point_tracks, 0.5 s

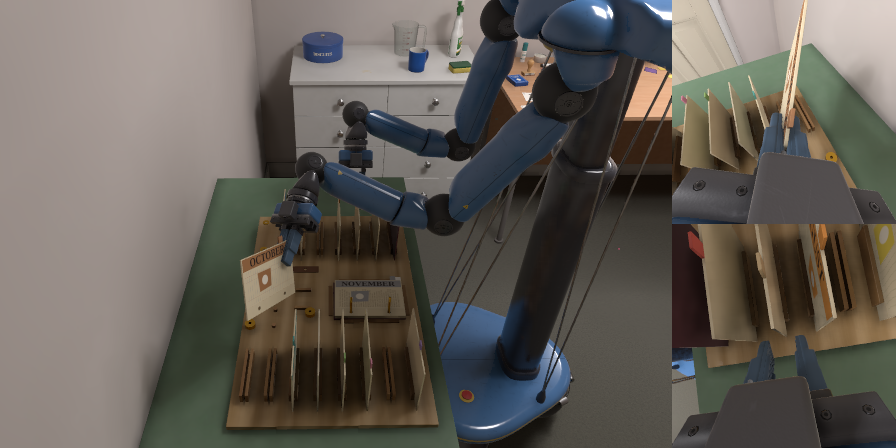R 55 -87 1522, 0 99 11, -100 0 -2, 26. L -109 73 1114, -24 89 -39, -88 -3 48, 6. Base. Camera 973, 0 -79 -62
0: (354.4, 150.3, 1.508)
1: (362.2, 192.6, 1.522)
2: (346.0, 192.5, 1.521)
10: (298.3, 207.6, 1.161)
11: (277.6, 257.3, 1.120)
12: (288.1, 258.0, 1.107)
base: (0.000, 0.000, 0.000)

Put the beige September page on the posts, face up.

0: (354.6, 150.3, 1.508)
1: (362.4, 192.6, 1.521)
2: (346.1, 192.6, 1.521)
10: (371.4, 215.1, 1.231)
11: (344.3, 254.1, 1.178)
12: (349.1, 252.3, 1.161)
